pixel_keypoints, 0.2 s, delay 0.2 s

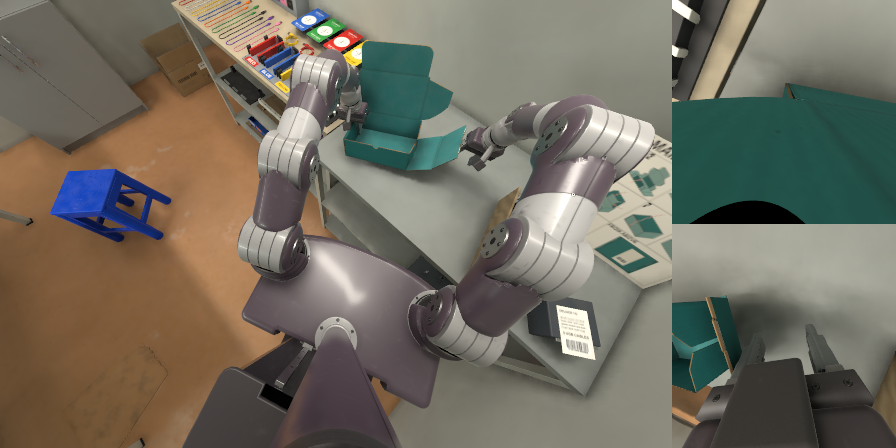R 418 -223 739, -9 6 99, 92 39 6, 60. L 79 -363 862, 21 25 94, 91 31 -28, 13. Base. Camera 709, 0 -36 -93

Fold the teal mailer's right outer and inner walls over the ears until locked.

R645374505603381489623402511 L518325499523360504518358499 B500500500
